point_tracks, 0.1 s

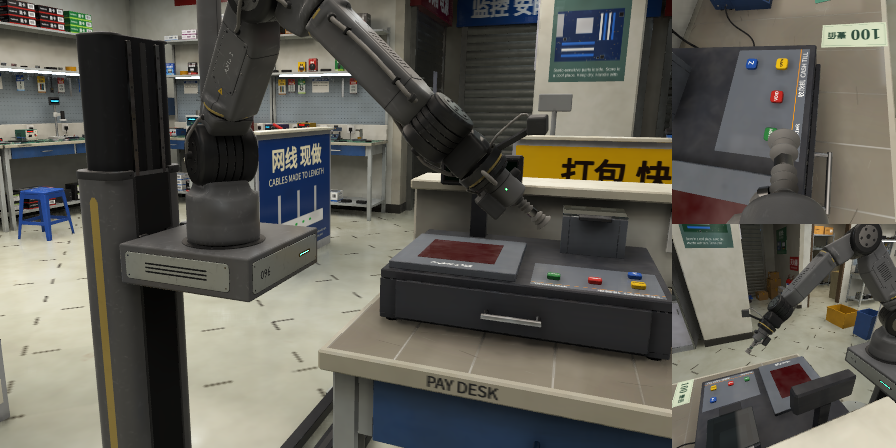R 288 -2 770, 75 65 6, -11 21 -97, 40. Camera 327, 0 -98 -20
0: (478.8, 164.8, 0.763)
1: (537.4, 217.6, 0.799)
2: (548.6, 226.5, 0.741)

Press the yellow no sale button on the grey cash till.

0: (508.7, 175.5, 0.771)
1: (565.6, 227.3, 0.807)
2: (578.8, 236.6, 0.749)
